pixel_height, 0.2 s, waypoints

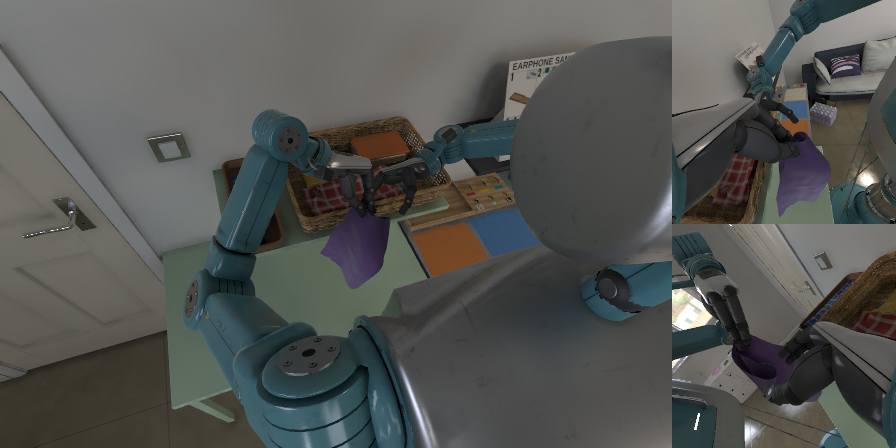R 145 554 442, -26 18 -95, -92 26 30, 49, tips 15 15 124, 21 79 125, 4 79 125. L 84 502 398, 33 88 -34, -71 0 -70, 0, tips 19 -38 126, 22 -52 126, 8 -48 126. Base. Camera 1095, 5 81 58, 100 -6 0

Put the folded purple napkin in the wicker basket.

R385210539t500500500i499500500m500500500 L362206593t499469486i498519491m497510494 B500500500
